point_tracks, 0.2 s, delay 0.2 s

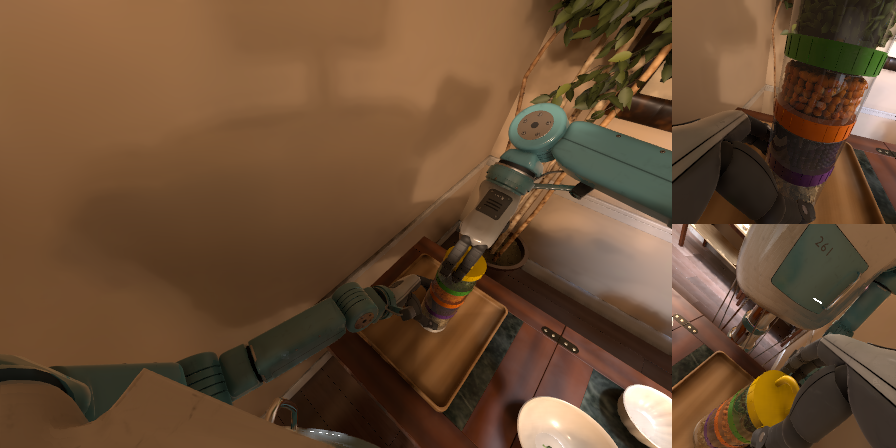R 228 65 473, -1 69 72, -73 49 -48, 65, tips 15 6 124, 21 87 126, 4 87 125. L 220 191 608, 75 60 28, -31 69 -65, 61, tips 15 -9 124, 21 -86 125, 4 -85 126. Base. Camera 623, 0 -69 -73
0: (494.8, 210.4, 0.387)
1: (476.6, 247.0, 0.494)
2: (452.3, 274.2, 0.453)
3: (0.015, 0.006, 0.124)
4: (0.021, 0.087, 0.126)
5: (0.004, 0.087, 0.125)
10: (396.4, 278.8, 0.575)
11: (431.4, 324.8, 0.582)
12: (434.2, 292.4, 0.635)
13: (0.015, -0.009, 0.124)
14: (0.021, -0.086, 0.125)
15: (0.004, -0.085, 0.126)
base: (0.000, 0.000, 0.000)

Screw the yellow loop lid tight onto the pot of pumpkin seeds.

0: (494.0, 210.6, 0.387)
1: (478.7, 253.7, 0.484)
2: (450.0, 266.8, 0.464)
3: (0.017, 0.034, 0.121)
4: (0.021, 0.070, 0.124)
5: (0.004, 0.079, 0.124)
10: (396.4, 278.8, 0.575)
11: (431.7, 321.6, 0.587)
12: (434.0, 295.3, 0.630)
13: (0.017, -0.038, 0.119)
14: (0.020, -0.066, 0.123)
15: (0.005, -0.074, 0.124)
